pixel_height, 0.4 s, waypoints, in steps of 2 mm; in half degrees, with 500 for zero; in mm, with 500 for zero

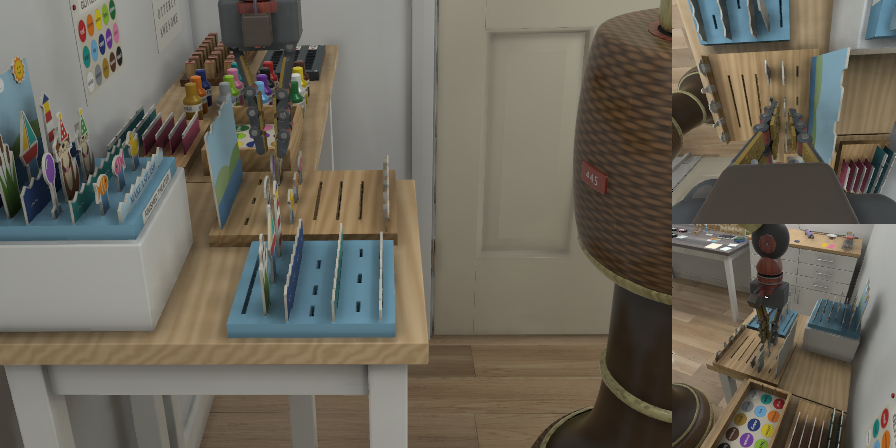R -94 359 1003, 1 100 1, -100 1 5, 13. Camera 1261, -2 43 90, 100 4 0

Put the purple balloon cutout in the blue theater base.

R271154439500500500500
